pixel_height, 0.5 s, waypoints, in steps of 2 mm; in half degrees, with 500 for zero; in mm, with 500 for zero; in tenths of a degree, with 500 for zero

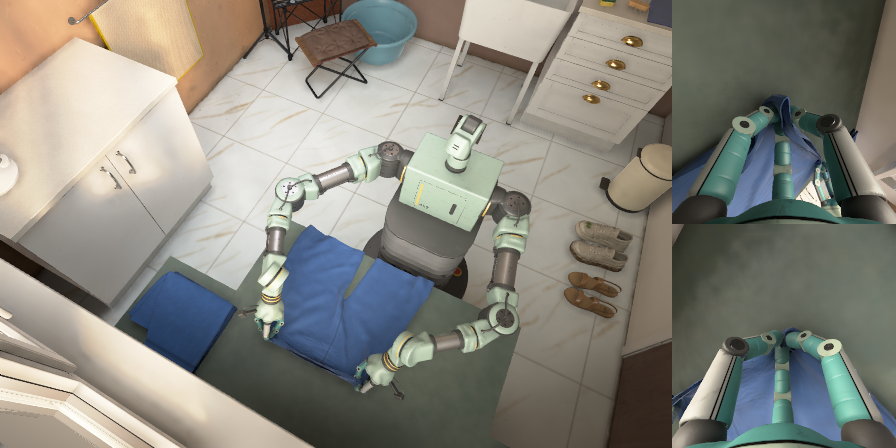R -220 1352 355, -16 85 -50, 1 50 86, 4, tips 0 -9 146, 6 7 146, -11 4 147. L 75 1355 200, -54 79 -28, -32 -50 -80, 0, tips 0 9 148, 6 -6 149, -4 -5 147. Base. Camera 2183, 0 87 49, 100 0 0

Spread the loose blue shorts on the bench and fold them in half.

R262335424500500500536t500481500i519507500m487510500 L358384414500500500547t500467477i462524462m534523464 B500500500
